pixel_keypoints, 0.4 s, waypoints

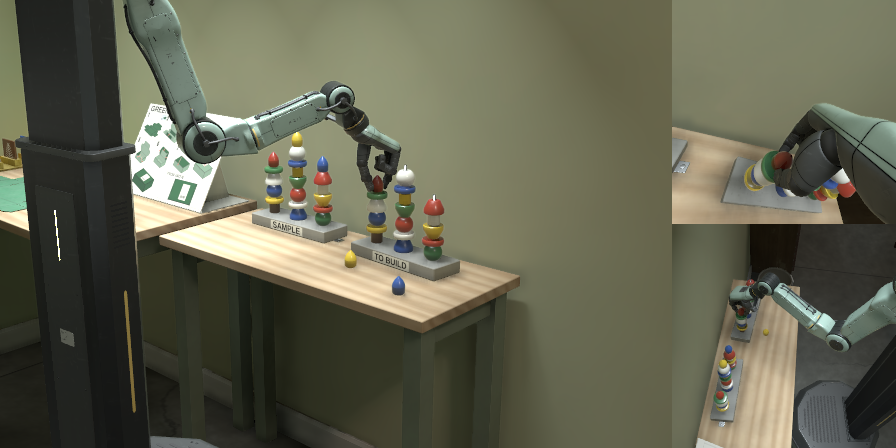R 106 -103 2280, 0 96 29, 91 -12 41, 12, tips 14 33 148, 21 76 149, 8 54 76, -13 51 68. Camera 738, 0 -96 -28

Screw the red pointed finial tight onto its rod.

R541370500536440501545439499t500499500i500500500m500500500r500499500
